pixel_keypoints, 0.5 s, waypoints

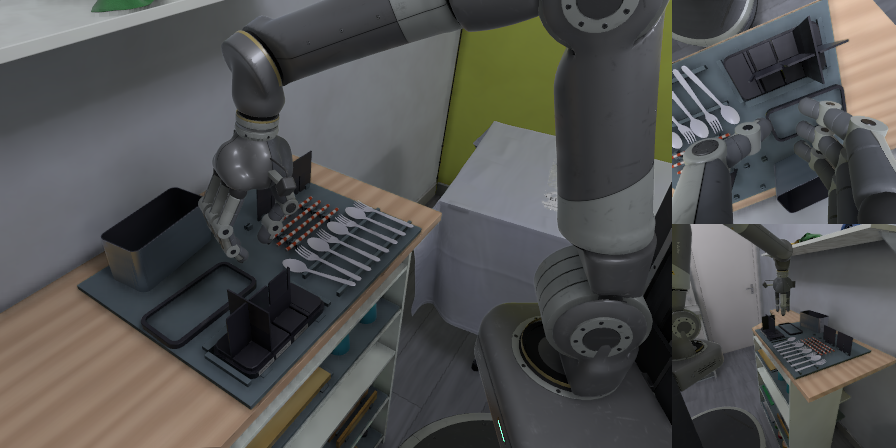R -136 17 830, -15 83 54, -85 18 -50, 30, tips 0 -28 176, 30 25 178, 0 25 178, -30 25 178. Base. Camera 681, 2 -80 -60

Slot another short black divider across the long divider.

R434361638443452624412444650t500501500i500500499m500500500r500500500 B500500500
